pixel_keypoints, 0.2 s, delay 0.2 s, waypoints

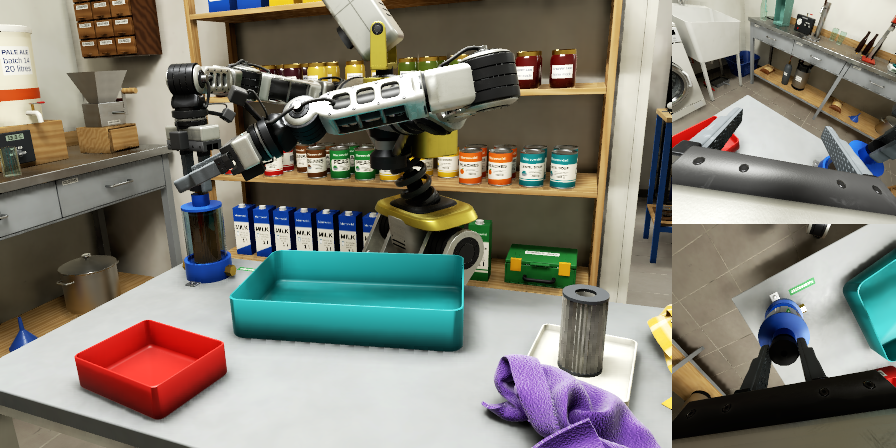R -281 -80 1116, 5 96 28, 81 13 -58, 36. L -236 -78 897, -90 43 9, -3 -28 96, 110. Base. Camera 421, -5 -96 -28

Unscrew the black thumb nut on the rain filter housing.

R356353500357436511368445489 L421380501365417500347440500 B500500500
